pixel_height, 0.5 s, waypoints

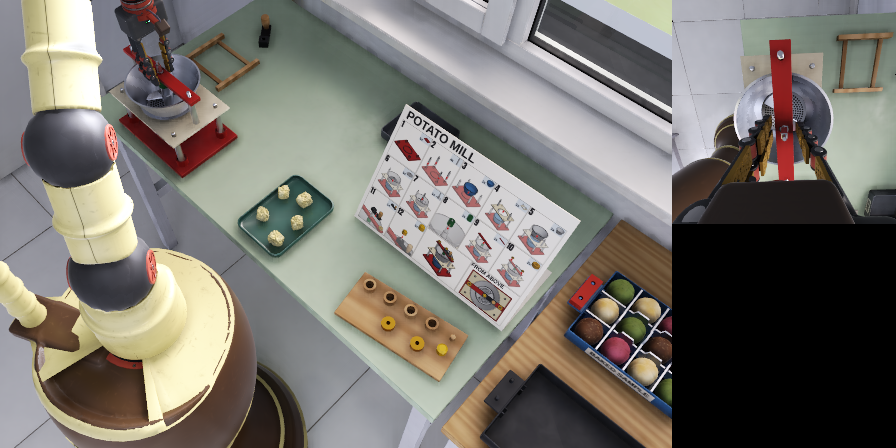R -402 1037 1067, 1 100 -1, 69 0 72, 38. Base. Camera 1254, 0 85 53, 100 0 0

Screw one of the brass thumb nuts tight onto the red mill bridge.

R158056268499501501506 B500500500
